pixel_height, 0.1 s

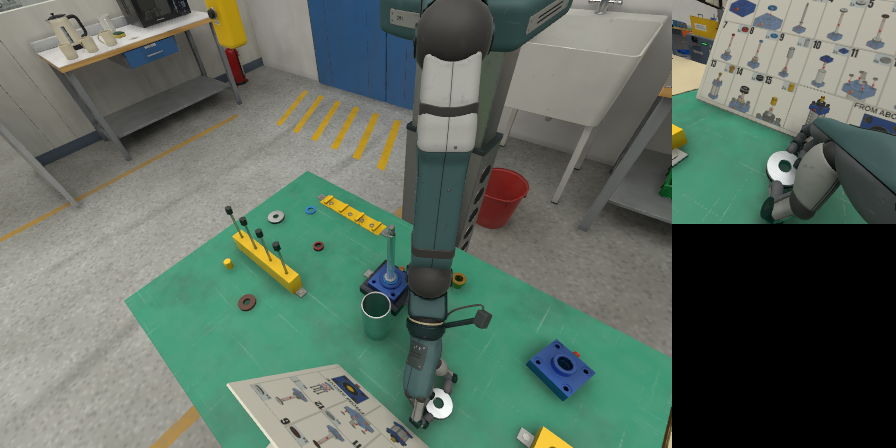R 115 647 151, 35 88 -33, -68 0 -73, 27, tips 17 18 107, 16 76 107, 6 44 70. Base. Camera 645, -8 72 69, 99 11 0

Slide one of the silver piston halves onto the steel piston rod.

R439406000500500500485t500506499i501495499m500500497
